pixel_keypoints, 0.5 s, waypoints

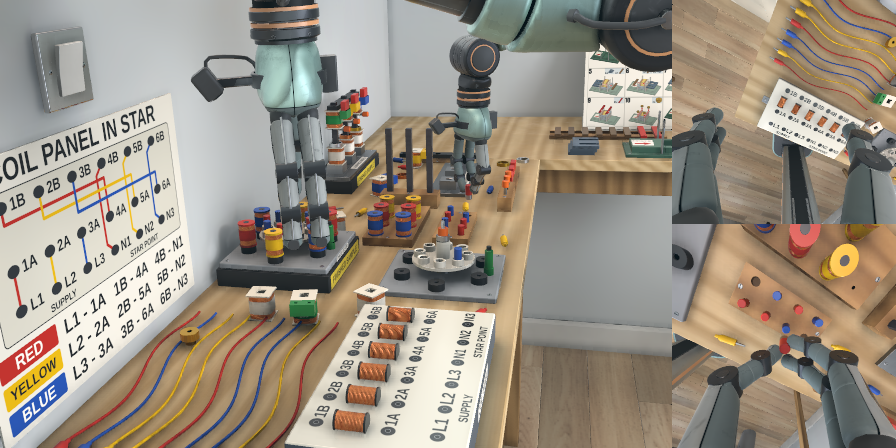R 253 -74 1407, 4 94 33, -32 -30 90, 1, tips 0 -10 145, 12 12 147, -12 4 145. L -34 -18 696, 6 94 32, -13 -31 94, 126, tips 0 75 145, 12 -74 147, -12 -74 147. Base. Camera 1288, -5 -94 -32

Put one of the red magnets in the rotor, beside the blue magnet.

R636355418635459423632456420t500504499i500492497m500500500 L452273500 B500500500
